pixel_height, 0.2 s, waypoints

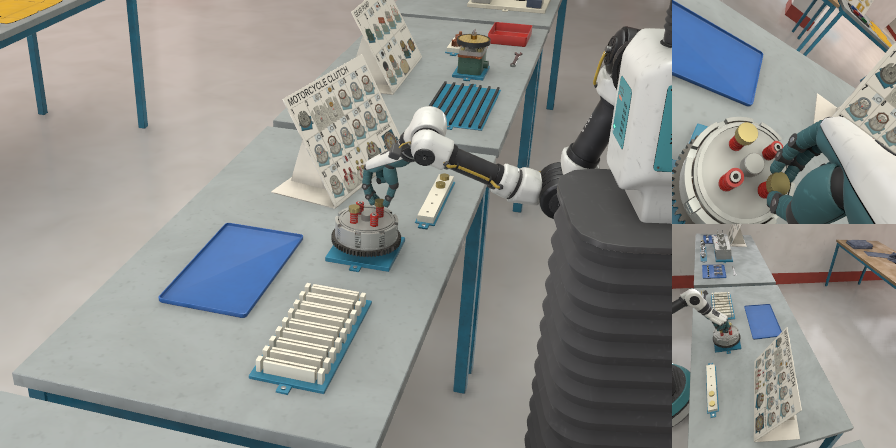R 107 928 1876, -1 100 -1, -82 0 58, 15, tips 14 30 124, 24 60 125, 5 61 125, -9 41 57, -22 41 52. Base. Camera 1054, 0 47 88, 100 -1 0

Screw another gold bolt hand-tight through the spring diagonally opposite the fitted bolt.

R379199126501561499485t505532486i498485494m500485493r499501499l500500499 B501500500
